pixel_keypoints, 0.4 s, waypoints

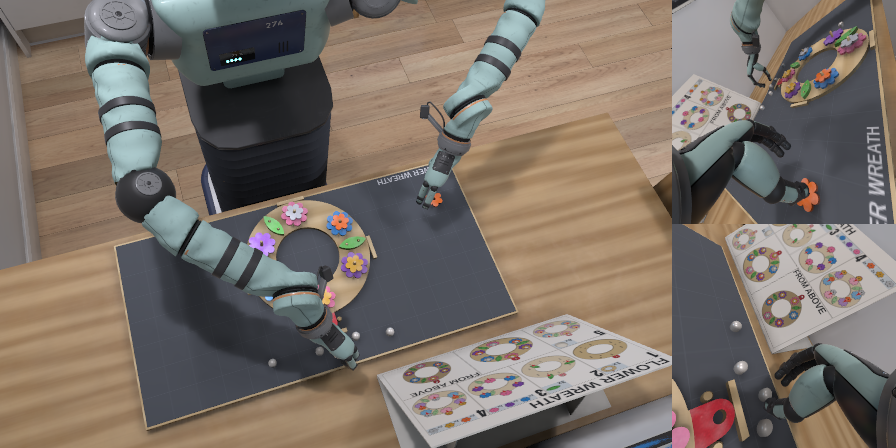R 5 241 1073, -5 41 91, 74 63 -24, 25, tips 13 21 104, 20 58 105, 6 59 106. L 195 -71 1196, -5 41 91, 36 -84 40, 45, tips 13 -10 104, 21 -68 105, 6 -68 105. Base. Camera 1128, 5 -41 -91

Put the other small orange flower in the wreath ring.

R505666500492674501511702499t500500500i500500500m500500500 L611414523603435522595476520t500500500i500500500m500500500 B500500500
